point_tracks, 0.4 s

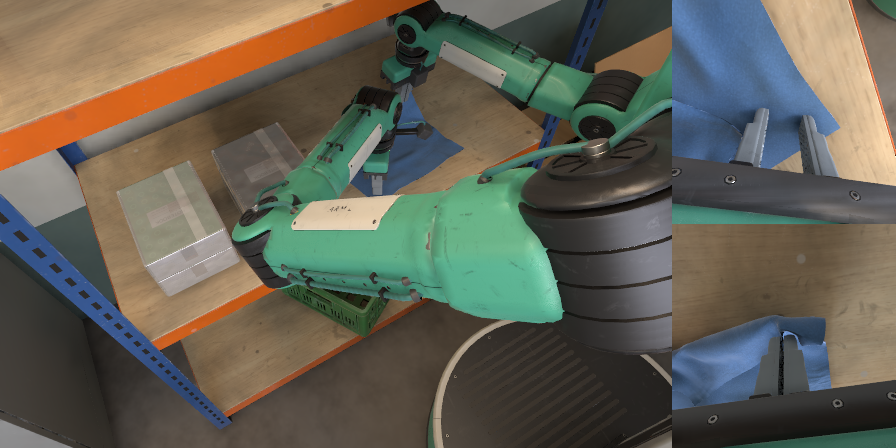R 150 -291 1094, -2 43 90, 83 -49 26, 2. L 91 -90 1041, 8 58 81, -14 81 -56, 30. Camera 1412, -7 -58 -81
0: (409.6, 55.9, 0.986)
1: (397.3, 97.3, 1.091)
2: (404.9, 93.2, 1.097)
10: (376.6, 142.0, 0.943)
11: (376.1, 190.5, 1.027)
12: (378.2, 173.0, 1.055)

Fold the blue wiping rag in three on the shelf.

0: (409.6, 56.0, 0.986)
1: (397.6, 97.2, 1.092)
2: (404.6, 93.5, 1.097)
10: (375.0, 132.6, 0.931)
11: (376.0, 182.3, 1.014)
12: (375.5, 164.7, 1.043)
